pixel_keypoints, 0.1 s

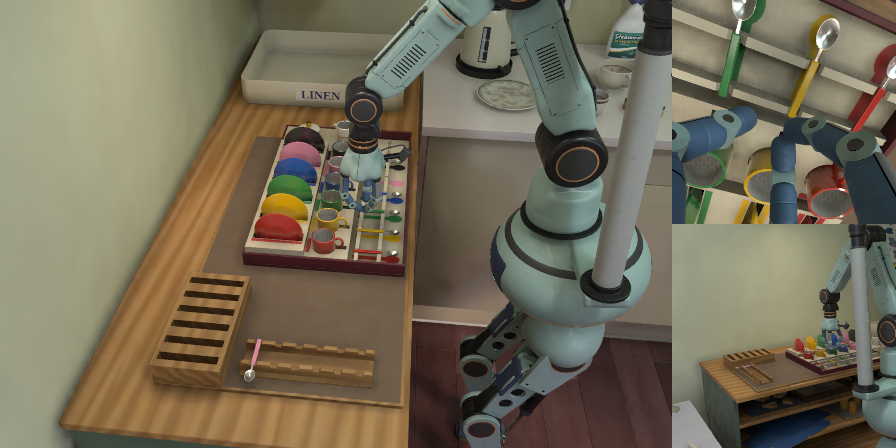R 57 -41 1388, 2 77 63, -28 61 -74, 14, tips 0 -30 146, 8 4 147, -6 3 145. Base. Camera 940, 0 -78 -63

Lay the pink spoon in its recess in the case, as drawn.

R510418464513483464507495468t500501500i499500500m502500499
